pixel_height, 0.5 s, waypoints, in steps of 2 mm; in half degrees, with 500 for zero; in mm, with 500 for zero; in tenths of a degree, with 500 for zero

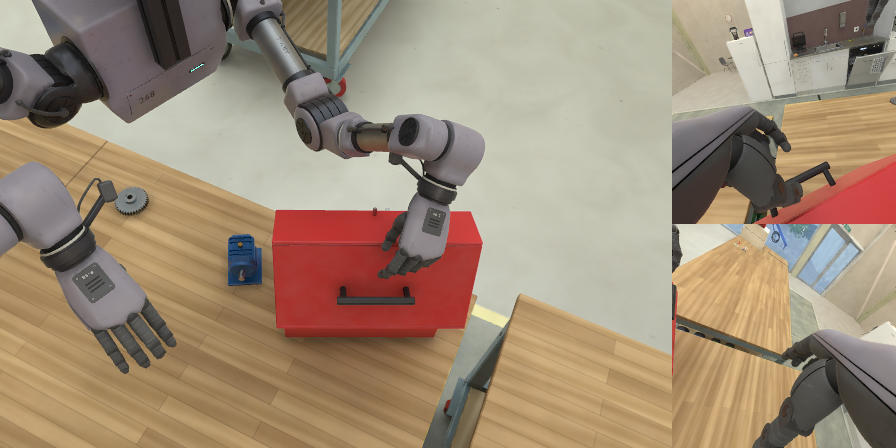R -255 743 314, 0 100 0, 71 0 -70, 96, tips 15 -12 123, 26 105 124, 5 106 125, -16 106 122, -40 102 103. L 113 844 469, -38 92 -2, 5 4 100, 25, tips 15 -19 124, 23 -75 125, 5 -44 74, -11 -40 66, -27 -38 60. Base. Camera 2261, 2 84 54, 100 -3 0

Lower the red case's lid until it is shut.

R138316758500500500500 L387258708500500500499t500500500i500500500m500500500r500500500l500500501 B504491483
